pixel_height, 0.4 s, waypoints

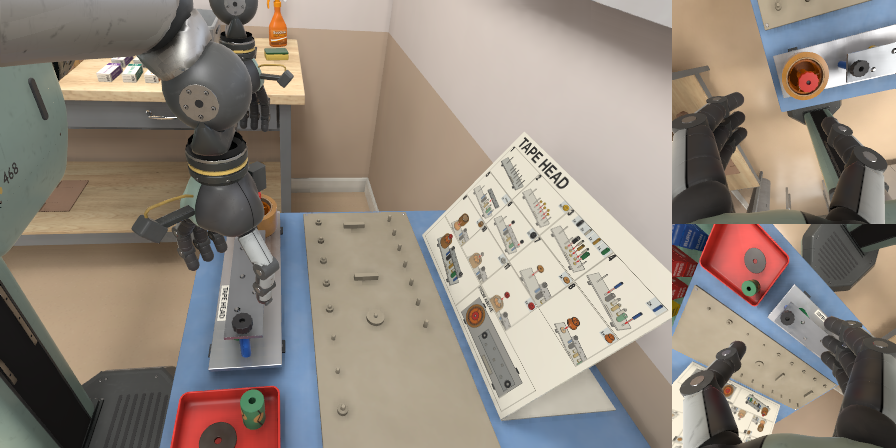R -103 373 357, 1 100 0, -78 0 62, 89, tips 0 -54 145, 23 52 146, 0 52 147, -23 53 147. L -154 372 724, 0 100 -1, -19 -1 -98, 90, tips 0 54 145, 23 -52 147, 0 -53 147, -23 -52 147. Base. Camera 583, 4 63 78, 100 -7 0

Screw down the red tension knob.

done
